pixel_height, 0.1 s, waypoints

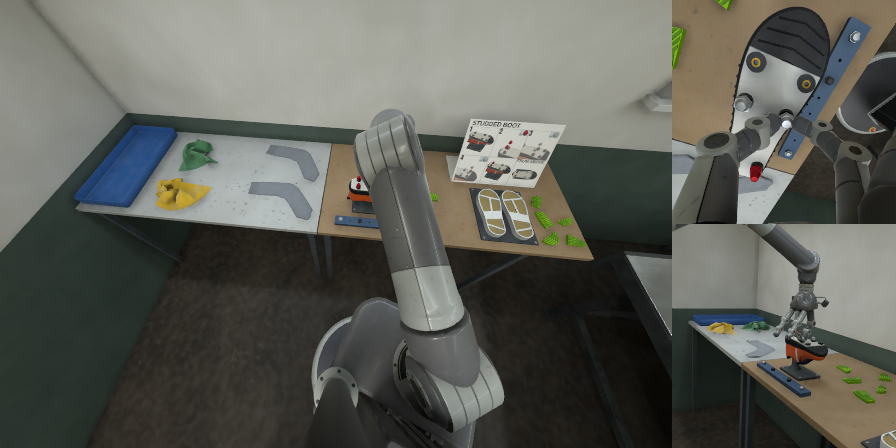R 200 752 616, 0 100 0, 23 0 -97, 12, tips 0 -16 176, 30 128 154, 0 20 176, -30 126 155. Camera 933, 0 87 50, 100 0 0

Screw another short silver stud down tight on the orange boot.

R383186179499501500488t500510496i500500500m500493498r500500500
